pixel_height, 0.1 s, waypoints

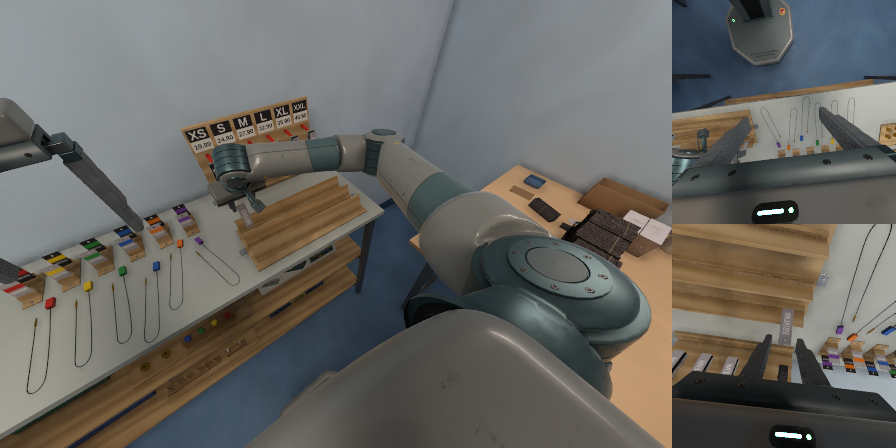R -293 489 509, -31 85 43, -81 0 -59, 44. L -353 248 179, 0 100 0, -80 0 -60, 128. Base. Camera 620, 0 75 66, 100 0 0

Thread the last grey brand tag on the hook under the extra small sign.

R241205127499500499500 L074243373500500500500 B500500500
